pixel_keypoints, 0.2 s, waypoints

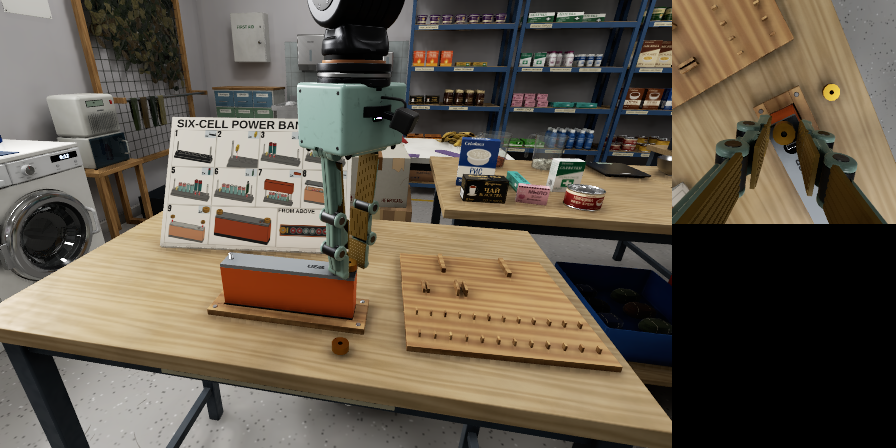R 20 47 524, -1 92 40, -70 28 -66, 31. Base. Camera 363, 1 -92 -40

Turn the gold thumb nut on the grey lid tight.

R513430500523536504499555496 B500500500
